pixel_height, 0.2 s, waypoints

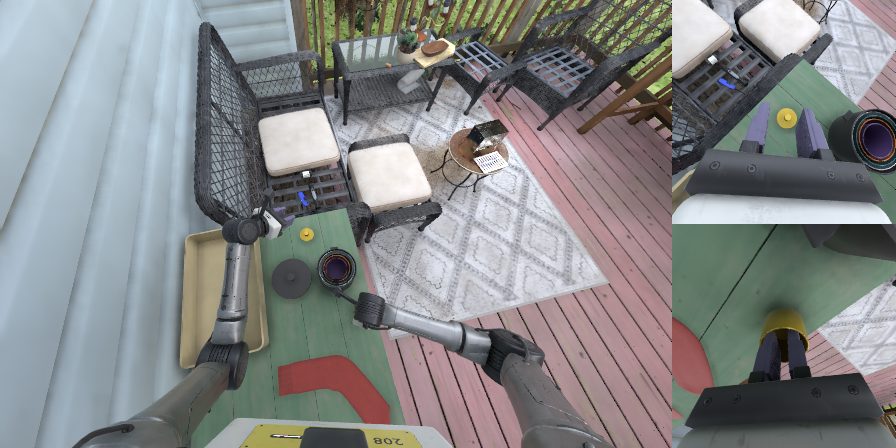R 89 813 34, 0 100 0, 38 0 93, 13. L -168 680 327, 52 64 57, 74 0 -68, 35. Base. Camera 874, 0 92 40, 100 0 0

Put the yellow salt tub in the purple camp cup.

R363310103500500500503 L285215194 B500500500
